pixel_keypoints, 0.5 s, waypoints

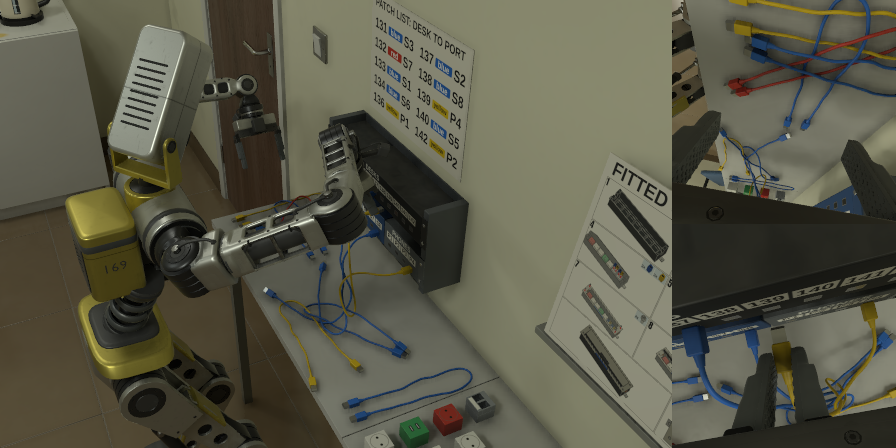R 79 -39 1729, 38 65 66, 42 51 -75, 14. L -201 -177 2104, 23 97 9, 90 -25 35, 100. Base. Camera 1245, 0 -82 -57

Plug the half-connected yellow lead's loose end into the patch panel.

R514419500531470497536477503 L417341500 B500500500
